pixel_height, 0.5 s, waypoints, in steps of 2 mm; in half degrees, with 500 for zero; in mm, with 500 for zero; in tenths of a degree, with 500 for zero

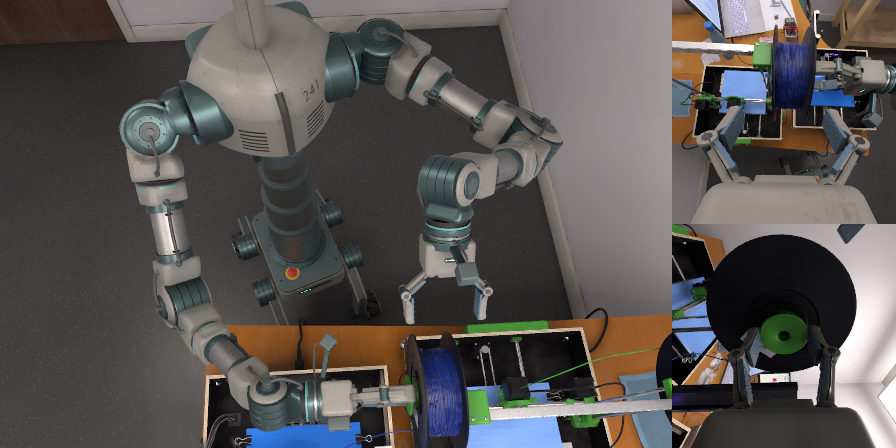R 105 866 90, 100 0 5, 1 -100 -2, 59. L 161 773 194, 4 71 -71, -100 0 -6, 96. Base. Camera 2009, -1 91 42, 100 1 0

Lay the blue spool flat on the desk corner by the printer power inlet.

R397394572500500500492 L443317618 B500500500
